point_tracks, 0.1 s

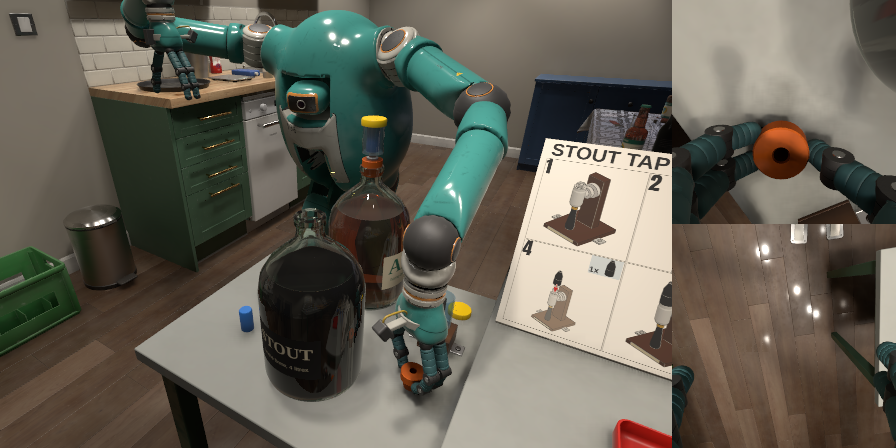R -394 -326 959, -1 89 45, 80 27 -53, 126, tips 0 -75 146, 12 74 147, -12 74 147. L 121 233 625, -2 89 45, -48 -40 78, 29, tips 0 23 145, 12 -24 146, -12 -23 146. Base. Camera 527, 0 -89 -45
0: (163.3, 34.2, 0.905)
1: (155.8, 86.2, 0.998)
2: (191.0, 91.8, 0.921)
3: (0.000, -0.075, 0.146)
4: (0.012, 0.074, 0.147)
5: (-0.012, 0.074, 0.147)
10: (420.2, 310.2, 0.571)
11: (402.0, 359.9, 0.644)
12: (421.8, 381.4, 0.606)
13: (0.000, 0.023, 0.145)
14: (0.012, -0.024, 0.146)
15: (-0.012, -0.023, 0.146)
base: (0.000, 0.000, 0.000)

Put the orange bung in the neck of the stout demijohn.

0: (163.3, 34.1, 0.905)
1: (155.8, 86.1, 0.998)
2: (191.0, 91.7, 0.921)
10: (419.8, 291.3, 0.559)
11: (404.2, 347.2, 0.626)
12: (418.2, 361.8, 0.599)
13: (0.000, 0.014, 0.142)
14: (0.012, -0.015, 0.144)
15: (-0.012, -0.016, 0.144)
